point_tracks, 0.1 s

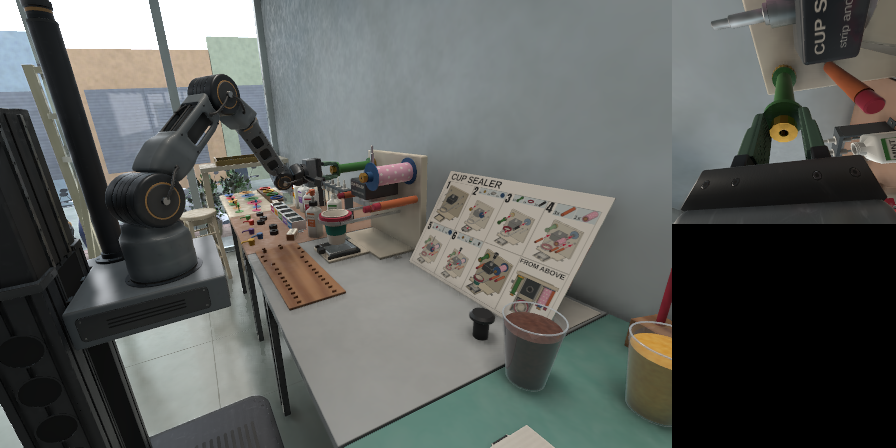R -13 -195 1140, 91 -19 37, 8 95 30, 36. Base. Camera 452, -7 -95 -32
0: (299.7, 173.2, 1.095)
1: (330.6, 160.9, 1.132)
2: (331.9, 176.6, 1.148)
base: (0.000, 0.000, 0.000)

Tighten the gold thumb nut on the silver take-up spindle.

0: (299.7, 173.3, 1.096)
1: (330.4, 163.5, 1.138)
2: (332.2, 174.1, 1.142)
